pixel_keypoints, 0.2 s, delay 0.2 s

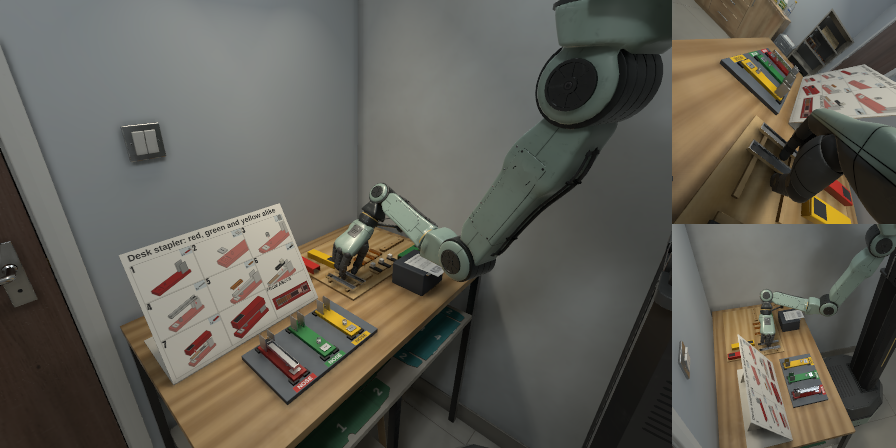R 42 154 1061, -12 86 50, -74 26 -62, 13, tips 20 34 148, 20 79 150, 8 53 89, -13 49 79. Base. Camera 1383, -2 -91 -41

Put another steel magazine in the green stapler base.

R517525501515570498509574504t500503501i501495500m500499500r500500500 B500500500
